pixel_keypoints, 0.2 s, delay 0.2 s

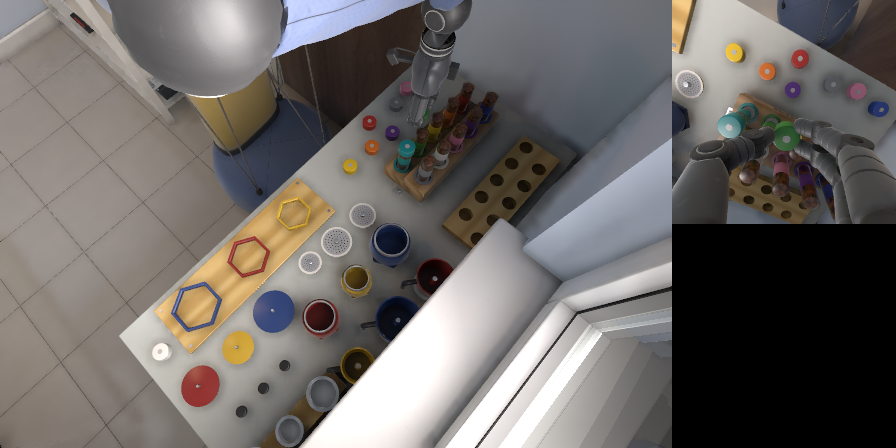R 185 -249 866, 4 36 93, 35 -88 32, 23, tips 0 -22 176, 15 22 178, -15 25 178. Base. Camera 1655, -4 -35 -94

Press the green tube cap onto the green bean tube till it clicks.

R596285491586350494586334490t500538479i500470487m500467486
